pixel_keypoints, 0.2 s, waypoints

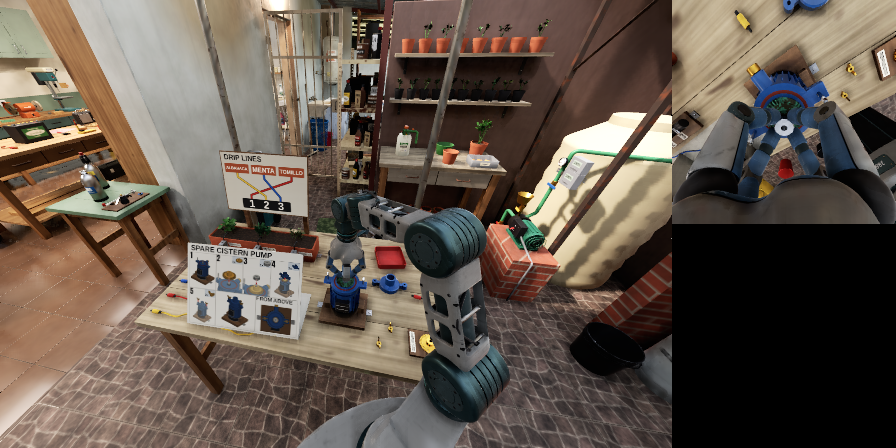R 32 168 765, 0 81 58, 1 58 -81, 20, tips 0 -20 157, 20 0 157, 0 20 157, -19 0 157. Base. Camera 784, 0 -81 -58

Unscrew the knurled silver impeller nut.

R509532499508569491509577507t500503499i495500498m500496498r504500498 B500500500
